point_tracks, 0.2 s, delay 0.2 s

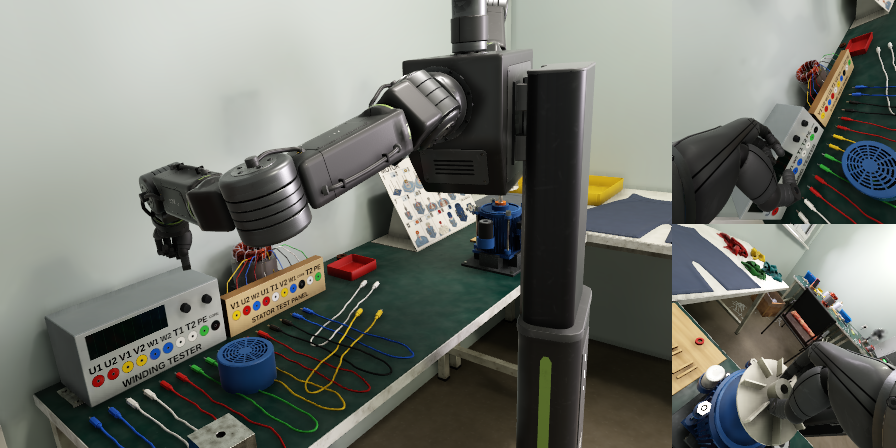R 468 -120 1554, 8 95 30, 81 11 -57, 12, tips 13 22 104, 12 55 105, 6 38 53, -9 36 47, -18 35 43. L -282 82 1030, 8 95 29, 35 25 -90, 10, tips 14 -23 90, 15 -56 92, 6 -36 63, -9 -34 55, -18 -33 50. Base. Camera 627, -8 -95 -29
0: (500.2, 138.6, 1.518)
1: (494.3, 180.4, 1.563)
2: (505.4, 181.1, 1.545)
3: (0.013, 0.022, 0.104)
4: (0.012, 0.055, 0.105)
5: (0.006, 0.038, 0.053)
6: (-0.009, 0.036, 0.047)
7: (-0.018, 0.035, 0.043)
10: (174.7, 205.2, 0.995)
11: (186.1, 269.2, 1.016)
12: (184.4, 264.0, 1.044)
13: (0.014, -0.023, 0.090)
14: (0.015, -0.056, 0.092)
15: (0.006, -0.036, 0.063)
16: (-0.009, -0.034, 0.055)
17: (-0.018, -0.033, 0.050)
base: (0.000, 0.000, 0.000)

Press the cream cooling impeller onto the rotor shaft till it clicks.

0: (499.2, 146.3, 1.523)
1: (496.2, 187.7, 1.567)
2: (503.1, 188.1, 1.555)
3: (0.014, 0.033, 0.102)
4: (0.013, 0.045, 0.102)
6: (-0.009, 0.036, 0.046)
7: (-0.018, 0.036, 0.043)
10: (174.3, 205.5, 0.995)
11: (185.8, 269.4, 1.017)
12: (184.1, 264.2, 1.044)
15: (0.005, -0.036, 0.062)
